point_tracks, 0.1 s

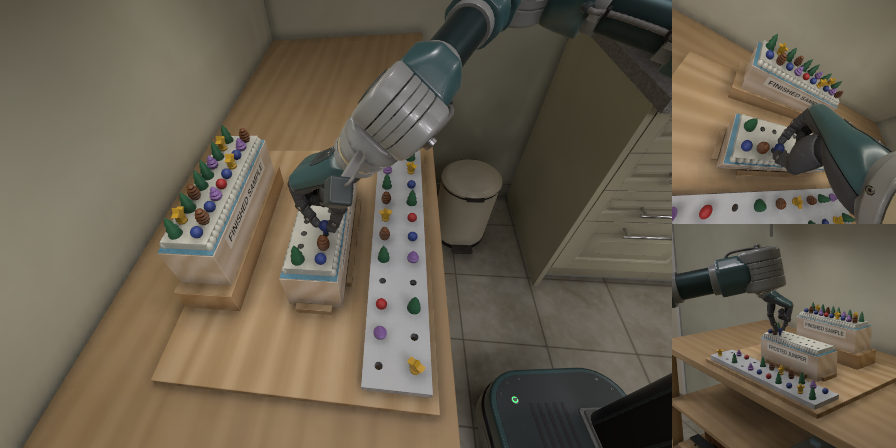R -20 -3 507, 9 65 75, -88 -30 36, 4, tips 15 32 124, 17 58 125, 7 45 63, -10 43 56, -22 42 51. Camera 518, -10 -65 -75
0: (310.4, 157.4, 0.416)
1: (328.7, 223.3, 0.502)
2: (314.6, 218.5, 0.511)
3: (0.015, 0.032, 0.124)
4: (0.017, 0.058, 0.125)
5: (0.007, 0.045, 0.063)
6: (-0.010, 0.043, 0.056)
7: (-0.022, 0.042, 0.051)

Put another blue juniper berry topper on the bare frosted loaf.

0: (311.6, 163.5, 0.423)
1: (328.1, 227.0, 0.510)
2: (316.8, 223.1, 0.517)
3: (0.016, 0.043, 0.121)
4: (0.018, 0.047, 0.121)
6: (-0.010, 0.043, 0.055)
7: (-0.021, 0.041, 0.051)
